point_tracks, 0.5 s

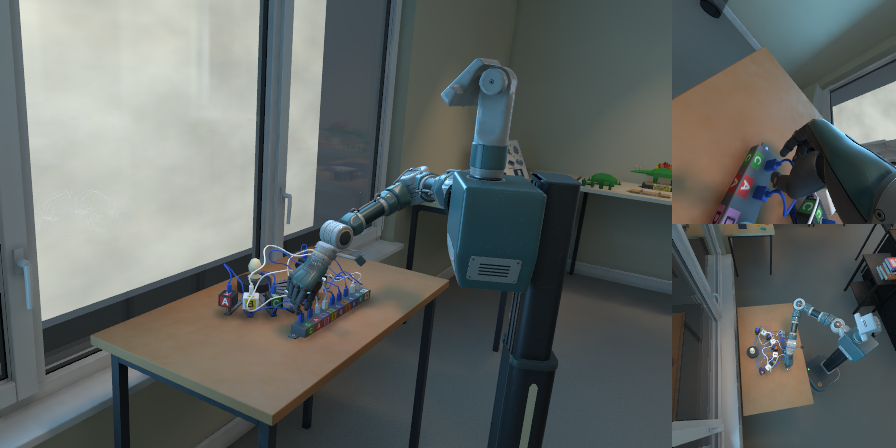R -91 230 1586, -24 90 37, -55 19 -81, 14, tips 15 27 124, 16 67 125, 6 44 74, -10 41 66, -21 39 59. Base. Camera 714, 7 -96 -26
0: (311.4, 269.2, 1.542)
1: (305.1, 305.8, 1.599)
2: (297.7, 309.5, 1.572)
3: (0.015, 0.027, 0.124)
4: (0.016, 0.067, 0.125)
5: (0.006, 0.044, 0.074)
6: (-0.010, 0.041, 0.066)
7: (-0.021, 0.039, 0.059)
base: (0.000, 0.000, 0.000)

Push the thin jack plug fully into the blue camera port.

0: (310.5, 269.1, 1.541)
1: (303.0, 306.2, 1.594)
2: (298.0, 308.7, 1.576)
3: (0.015, 0.036, 0.124)
4: (0.016, 0.062, 0.125)
6: (-0.010, 0.040, 0.065)
